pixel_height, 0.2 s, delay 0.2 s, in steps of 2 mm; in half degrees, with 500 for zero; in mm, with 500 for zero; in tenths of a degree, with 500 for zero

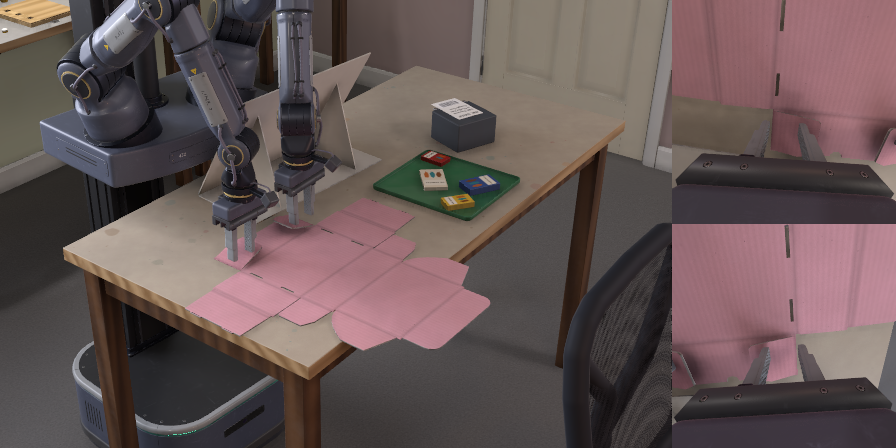R -193 1063 1755, -2 100 -3, -62 -4 -79, 40. L -76 1064 1906, 2 100 3, -61 4 -79, 40. Base. Camera 1897, 0 50 87, 100 0 0

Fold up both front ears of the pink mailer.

R242253412500500500501 L300218411500500500501 B500500500
